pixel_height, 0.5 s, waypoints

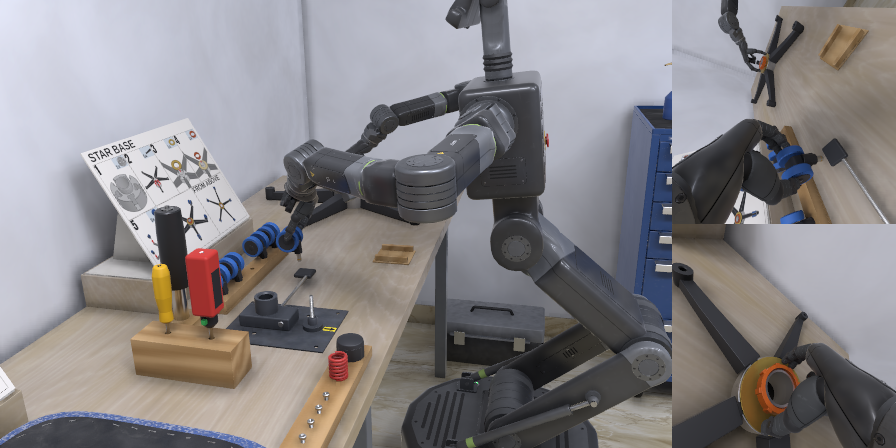R 30 521 1946, 1 100 1, -96 1 26, 87, tips 15 -4 124, 24 97 125, 6 97 126, -10 40 66, -21 39 60. L -117 461 1335, -44 89 11, -24 0 -97, 41, tips 16 -19 124, 24 -74 125, 6 -74 125, -10 -43 56, -22 -42 51. Base. Camera 591, -1 32 95, 100 4 0

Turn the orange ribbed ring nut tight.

R352181071499414501500t500500500m500499500r500500500l500500500 L292229130500500500485t503462487i498520495m499519493r500500500l501501500 B500500500
